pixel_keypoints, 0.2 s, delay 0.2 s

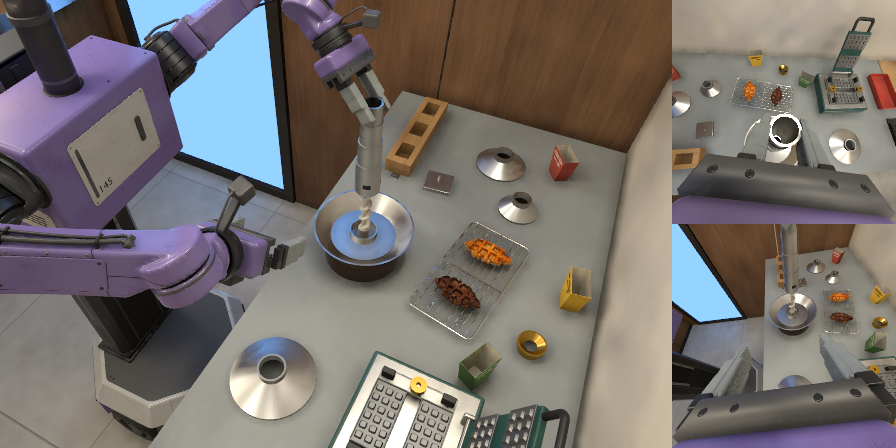R -102 19 761, 34 -13 93, 91 28 -30, 94. L 67 -200 902, 53 80 28, -62 59 -52, 37. Base. Camera 956, 0 -66 -75

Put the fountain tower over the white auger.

R387539500 L500320590529404598535396576
